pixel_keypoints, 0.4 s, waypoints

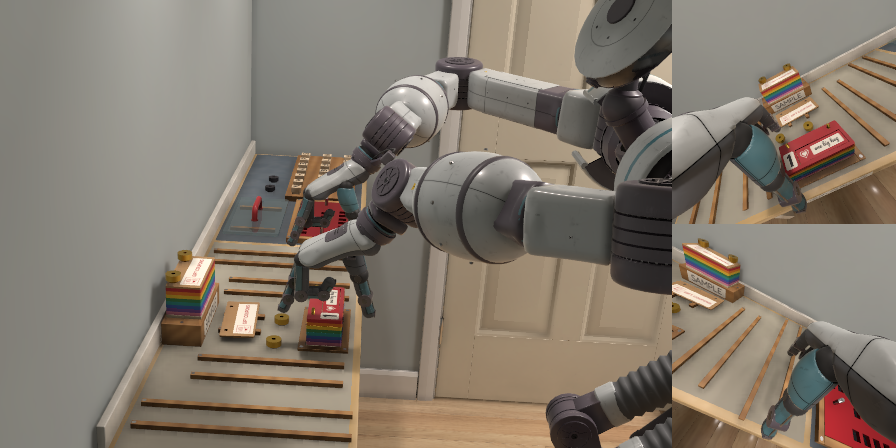R -20 32 1725, -4 98 21, -100 -5 4, 84, tips 21 -14 152, 21 128 153, 8 55 93. L -17 133 1382, -4 88 47, 100 6 -2, 82, tips 22 12 152, 22 -127 154, 9 -54 93. Base. Camera 681, 4 -94 -35

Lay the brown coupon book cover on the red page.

R490437494511525495465521494t500507501i500492501m500500500 L491521499517619499461614499t500490501i500508501m500500499
